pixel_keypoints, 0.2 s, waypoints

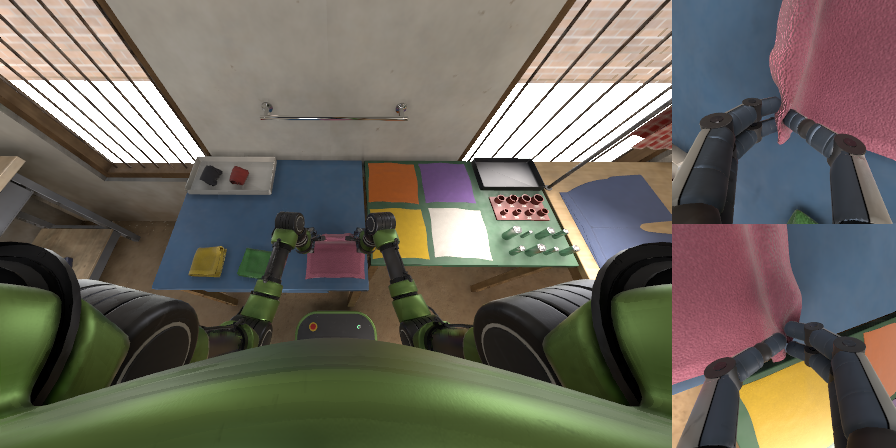R 91 64 944, -21 -2 98, 10 -99 0, 0, tips 0 -6 143, 12 9 145, -12 9 145. L -96 64 943, 20 -1 98, 10 100 -1, 1, tips 0 7 142, 12 -11 145, -12 -10 145. Base. Head 0 63. Camera 1705, 0 -45 -89

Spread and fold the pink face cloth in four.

R530533488520529490521522488t500507497i500494497m500494498 L467533489477527490476524489t500496498i500505498m500505498 B500500500 E501500
